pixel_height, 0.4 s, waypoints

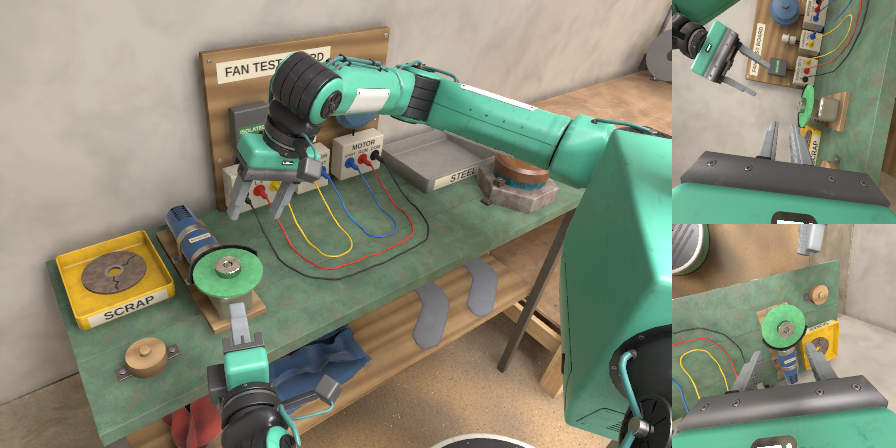R -96 429 580, -36 93 -3, -79 -32 -52, 62. L -102 500 425, -27 0 96, 0 100 0, 18. Camera 656, 4 61 79, 100 -6 0

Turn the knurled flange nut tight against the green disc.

R256206232501497502500 L237318156500500500500
